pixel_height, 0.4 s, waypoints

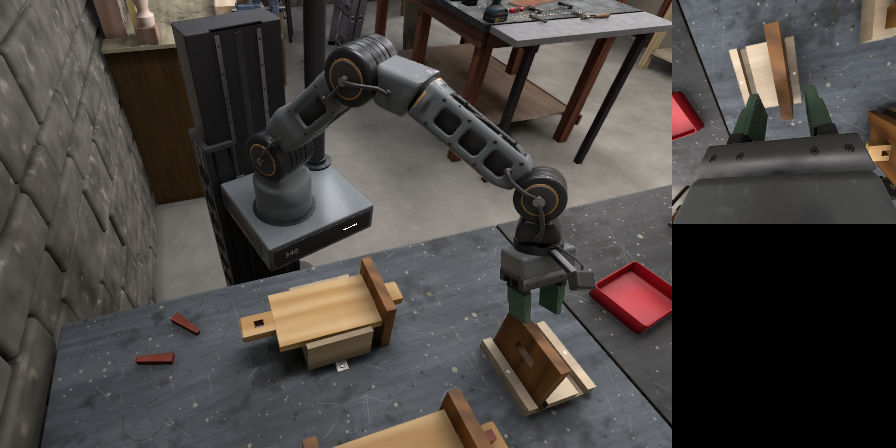R 335 542 387, 13 90 -42, -95 -1 -31, 48. Base. Camera 715, 2 69 73, 100 -3 0

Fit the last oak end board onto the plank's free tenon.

R535336125500499499500 B500500500
